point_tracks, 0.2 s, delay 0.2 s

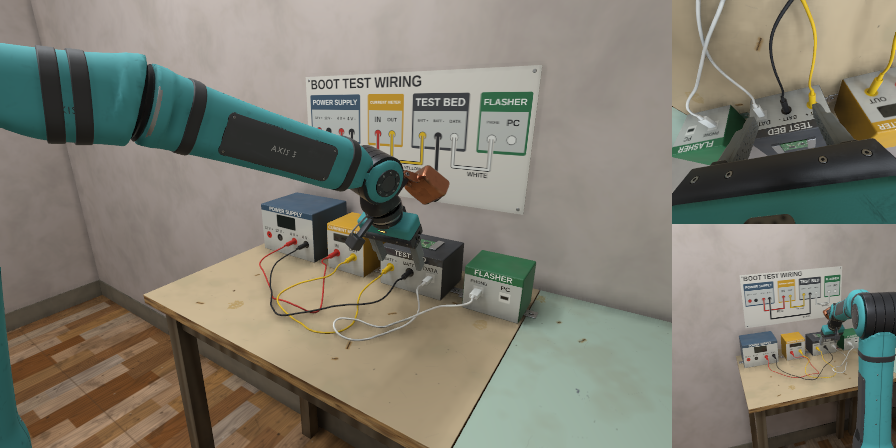R 132 71 827, 31 70 64, -79 -18 58, 77. Camera 439, -3 -95 -33
0: (385.4, 216.3, 0.750)
1: (420.5, 263.1, 0.799)
2: (378.9, 252.5, 0.855)

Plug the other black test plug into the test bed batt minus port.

0: (364.1, 185.9, 0.673)
1: (412.8, 241.7, 0.712)
2: (352.7, 228.3, 0.787)
